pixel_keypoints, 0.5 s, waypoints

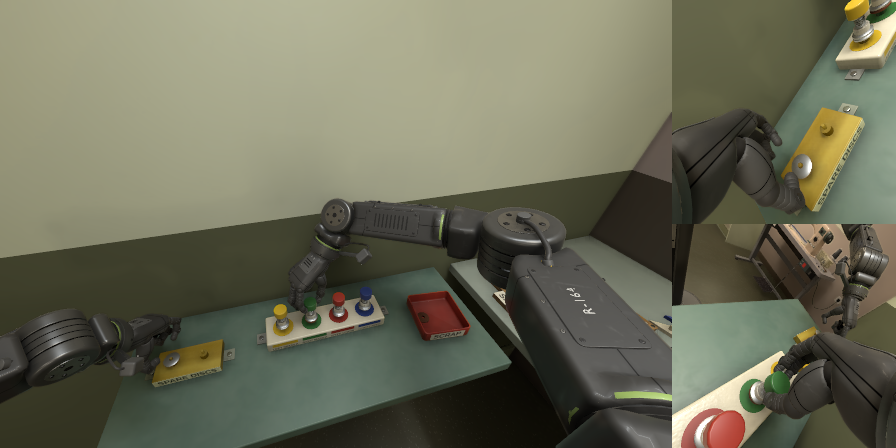R -57 170 576, 0 82 57, -80 34 -50, 23, tips 16 20 104, 21 57 106, 5 56 106, -8 35 47, -18 35 43. L -330 248 518, 0 83 56, -14 56 -82, 23, tips 13 -14 90, 14 -64 92, 5 -37 62, -8 -34 55, -18 -33 50. Base. Camera 1315, 0 -83 -56

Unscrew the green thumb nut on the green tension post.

R470554502486617477462614526t498496500i499507499m500506499r500499505l500499502 L306629500323706495339671504t500501500i500500500m500500499r500500500l500500500 B500500500
